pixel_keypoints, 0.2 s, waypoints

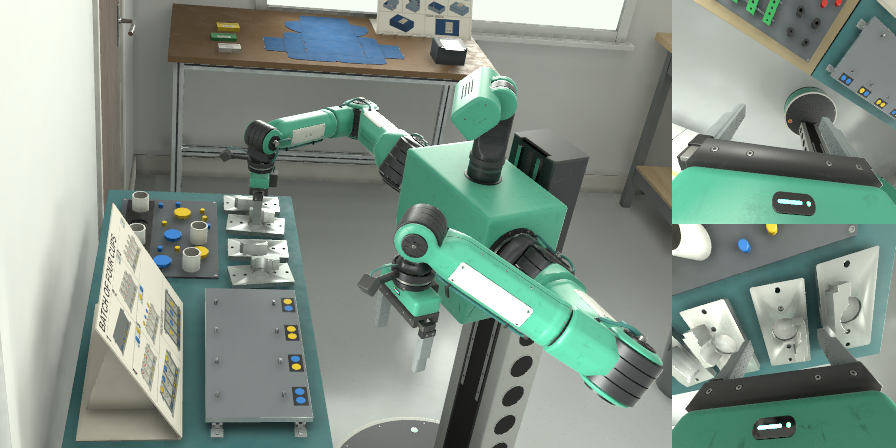R -204 -38 2310, -11 85 51, -4 -52 85, 96. L 104 191 1445, -11 85 51, -45 -50 74, 110. Camera 1228, 12 -85 -51

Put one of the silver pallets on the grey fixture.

R424429507419506506422472506 L574583500
